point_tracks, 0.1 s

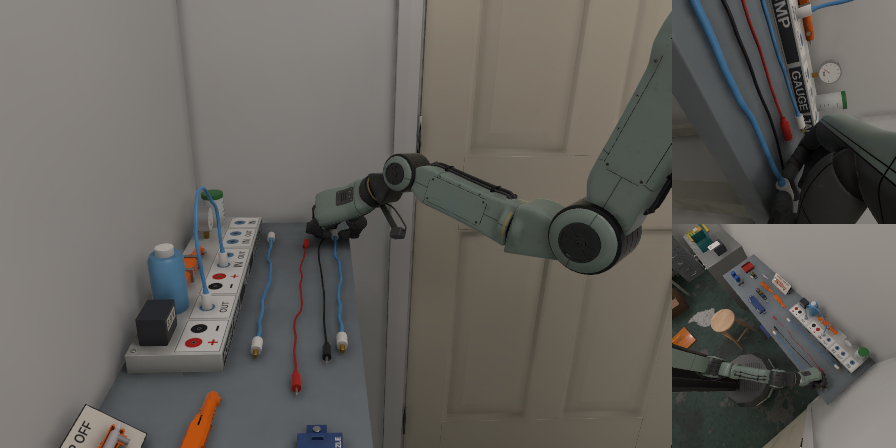R -4 26 1180, -5 47 88, -100 -4 -3, 3, tips 22 39 129, 24 71 131, 8 52 90, -13 48 80. Base. Camera 467, 0 -93 -37
0: (335.9, 207.6, 1.075)
1: (338.5, 235.1, 1.181)
2: (327.8, 234.7, 1.180)
3: (0.022, 0.039, 0.129)
4: (0.024, 0.071, 0.131)
5: (0.008, 0.052, 0.090)
6: (-0.013, 0.048, 0.080)
base: (0.000, 0.000, 0.000)

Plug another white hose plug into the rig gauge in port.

0: (336.4, 208.9, 1.076)
1: (338.2, 236.3, 1.182)
2: (329.1, 235.9, 1.181)
3: (0.023, 0.051, 0.122)
4: (0.026, 0.058, 0.124)
5: (0.008, 0.052, 0.087)
6: (-0.013, 0.048, 0.077)
